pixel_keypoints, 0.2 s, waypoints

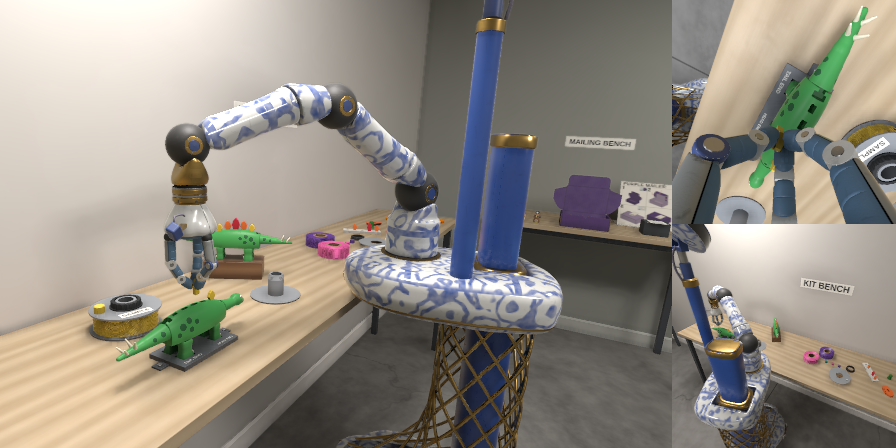R -268 107 790, -3 98 20, -88 -12 45, 0, tips 0 -13 145, 4 3 146, -5 3 145. Base. Camera 434, 6 -98 -20

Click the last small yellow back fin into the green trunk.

R355490501370588488345579513t500530479i464478460m535479462 B504515500
